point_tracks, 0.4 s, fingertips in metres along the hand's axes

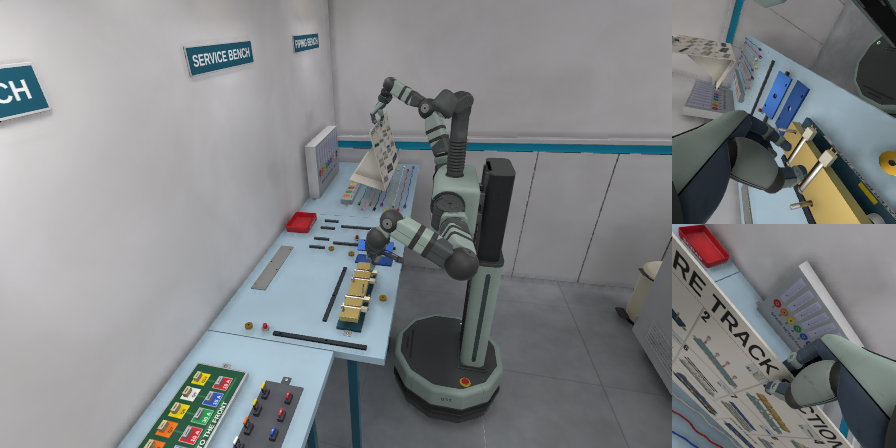R 224 -508 1858, 30 87 40, -92 14 37, 0, tips 13 32 104, 18 41 105, 3 42 105, -11 41 102. L 126 146 1251, -19 83 53, -23 48 -84, 13, tips 12 -22 104, 12 -58 105, 5 -36 62, -8 -34 55. Base. Camera 842, -6 -88 -48
0: (372.6, 100.7, 1.810)
1: (380.4, 123.7, 1.854)
2: (376.7, 124.6, 1.861)
3 thumb: (0.013, 0.032, 0.104)
4 index: (0.018, 0.041, 0.105)
5 middle: (0.003, 0.042, 0.105)
6 ring: (-0.011, 0.041, 0.102)
10: (380.4, 237.1, 1.188)
11: (370.7, 267.9, 1.237)
12: (372.1, 262.4, 1.265)
13 thumb: (0.012, -0.022, 0.104)
14 index: (0.012, -0.058, 0.105)
15 middle: (0.005, -0.036, 0.062)
16 ring: (-0.008, -0.034, 0.055)
base: (0.000, 0.000, 0.000)

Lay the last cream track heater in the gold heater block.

0: (372.6, 100.6, 1.809)
1: (380.4, 123.5, 1.853)
2: (376.7, 124.5, 1.860)
3 thumb: (0.015, 0.056, 0.093)
4 index: (0.015, 0.024, 0.095)
5 middle: (0.004, 0.040, 0.104)
6 ring: (-0.010, 0.038, 0.100)
10: (380.4, 237.2, 1.187)
11: (369.2, 274.0, 1.208)
12: (373.5, 257.0, 1.293)
13 thumb: (0.012, 0.010, 0.103)
14 index: (0.019, -0.089, 0.104)
15 middle: (0.005, -0.087, 0.105)
16 ring: (-0.008, -0.034, 0.056)
